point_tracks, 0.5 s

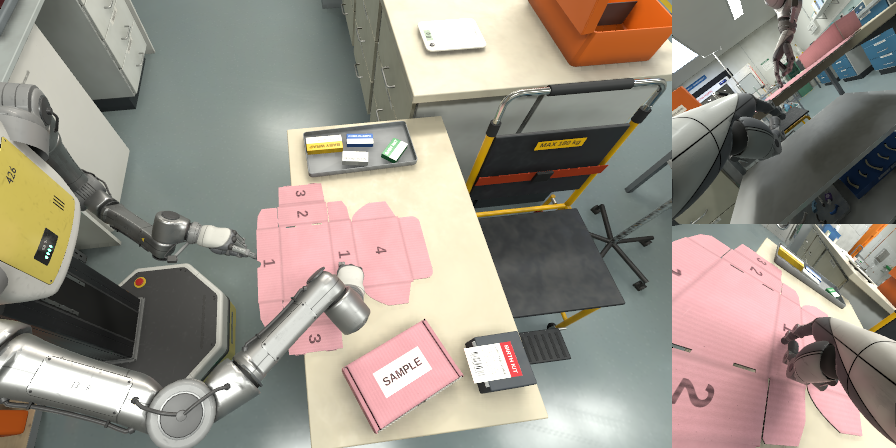R 23 179 995, 0 46 89, 13 -88 45, 0, tips 27 85 101, 32 116 132, 6 43 70, -10 40 64. L -283 99 1125, 52 47 71, -84 16 51, 0, tips 27 -86 102, 31 -118 131, 6 -44 71, -11 -41 63. Base. Camera 1728, 0 -48 -88
0: (344.5, 273.9, 0.888)
1: (342.9, 292.2, 0.990)
2: (343.8, 285.1, 0.999)
3: (0.027, 0.085, 0.101)
4: (0.032, 0.116, 0.132)
5: (0.006, 0.043, 0.070)
6: (-0.010, 0.040, 0.064)
10: (213.5, 238.0, 1.039)
11: (240.8, 255.6, 1.130)
12: (245.5, 254.8, 1.119)
13: (0.027, -0.086, 0.102)
14: (0.031, -0.118, 0.131)
15: (0.006, -0.044, 0.071)
16: (-0.011, -0.041, 0.063)
base: (0.000, 0.000, 0.000)

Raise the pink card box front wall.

0: (344.2, 274.6, 0.895)
1: (342.7, 294.0, 0.995)
2: (343.6, 287.0, 1.005)
3: (0.027, 0.085, 0.102)
4: (0.029, 0.108, 0.134)
5: (0.005, 0.043, 0.069)
10: (215.1, 220.4, 0.957)
11: (244.3, 240.9, 1.048)
12: (249.3, 240.0, 1.038)
15: (0.006, -0.043, 0.070)
